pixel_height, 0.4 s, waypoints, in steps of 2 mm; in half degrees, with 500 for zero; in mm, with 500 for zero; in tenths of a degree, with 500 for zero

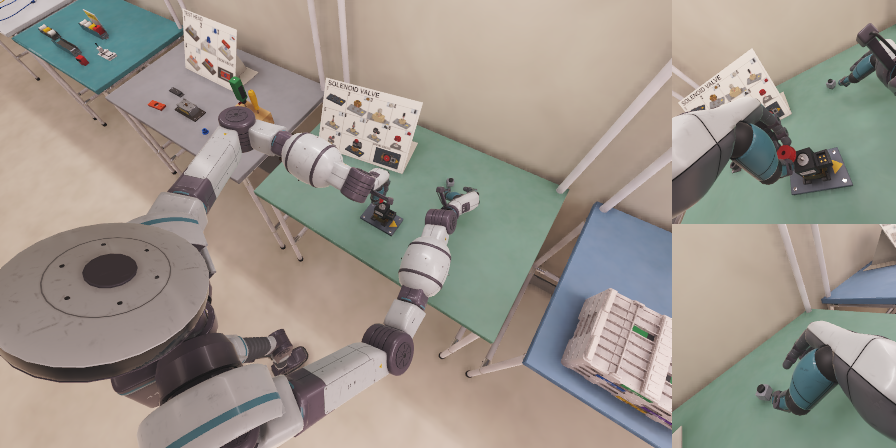R 375 1070 715, -1 58 81, 100 0 1, 28, tips 21 25 153, 22 91 155, 9 54 93. L 64 984 647, 3 100 1, -39 2 -92, 23, tips 21 -38 153, 33 -81 154, 9 -82 154. Base. Camera 1996, -8 87 48, 100 9 0

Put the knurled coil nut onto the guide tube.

R457189463500500500501t500500500i499500500m500500500 L381200497501491501485t502488497i499505498m499508497 B500500500
